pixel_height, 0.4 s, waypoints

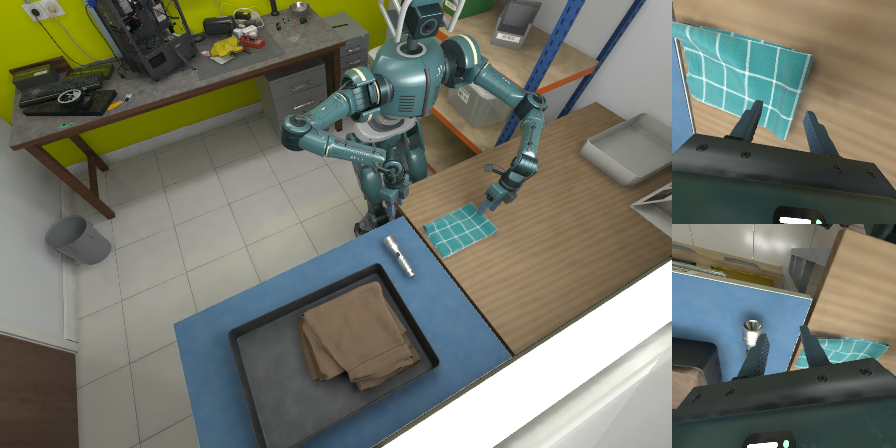R 169 898 646, 14 99 -9, 62 -1 79, 44. L 511 959 670, -25 96 -13, 85 29 44, 58. Base. Camera 1021, -4 84 54, 100 4 0

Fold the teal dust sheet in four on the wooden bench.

R394206123 L485210054501500498494 B500500500
